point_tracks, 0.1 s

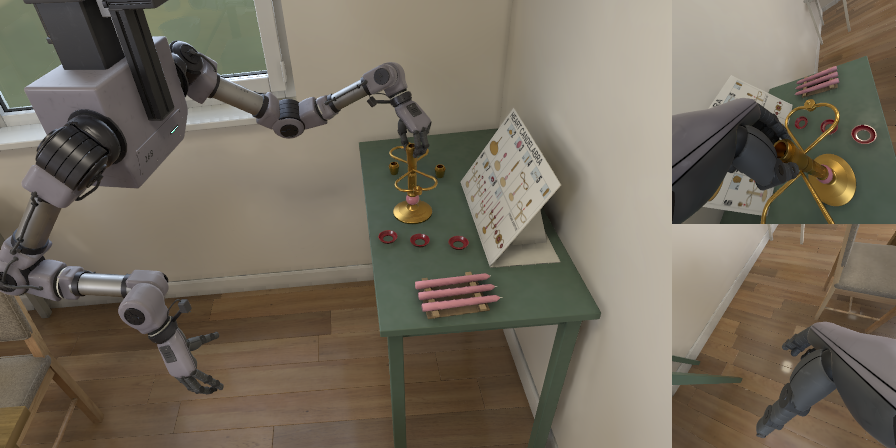R -280 317 1200, 55 27 79, 10 92 -38, 96, tips 15 -12 123, 26 105 124, 5 106 125, -16 106 122, -40 102 103. L 224 -218 1527, 10 77 63, -59 -46 66, 28, tips 15 -25 124, 22 -68 125, 5 -66 125, -12 -43 55, -28 -40 51. Base. Camera 1033, -10 -78 -62
0: (172.6, 356.7, 1.105)
1: (213.7, 335.0, 1.222)
2: (214.4, 386.0, 1.178)
3: (0.015, -0.012, 0.123)
4: (0.026, 0.105, 0.124)
5: (0.005, 0.106, 0.125)
6: (-0.016, 0.106, 0.122)
7: (-0.040, 0.102, 0.103)
10: (410.7, 112.3, 1.452)
11: (405.5, 146.2, 1.543)
12: (416.6, 152.2, 1.511)
13: (0.015, -0.025, 0.124)
14: (0.022, -0.068, 0.125)
15: (0.005, -0.066, 0.125)
16: (-0.012, -0.043, 0.055)
17: (-0.028, -0.040, 0.051)
base: (0.000, 0.000, 0.000)

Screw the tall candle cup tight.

0: (172.6, 356.6, 1.105)
1: (213.7, 335.0, 1.222)
2: (214.4, 386.0, 1.177)
10: (411.0, 113.3, 1.454)
11: (407.8, 147.9, 1.541)
12: (414.2, 152.6, 1.517)
13: (0.018, -0.058, 0.111)
14: (0.021, -0.052, 0.120)
15: (0.005, -0.051, 0.119)
16: (-0.012, -0.043, 0.056)
17: (-0.027, -0.040, 0.051)
